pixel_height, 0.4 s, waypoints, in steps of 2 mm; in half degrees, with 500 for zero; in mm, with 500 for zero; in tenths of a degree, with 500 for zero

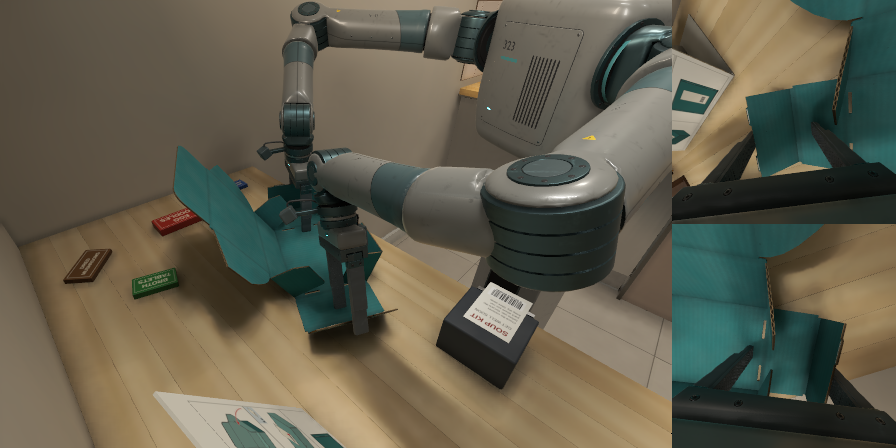R -86 509 771, -1 100 2, -32 -3 95, 112. L 34 486 413, 13 91 -40, -30 42 86, 99. Base. Camera 1405, 1 57 82, 100 -2 0

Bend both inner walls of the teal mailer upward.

R300216443502500500499 L348314456501501500488 B500500500
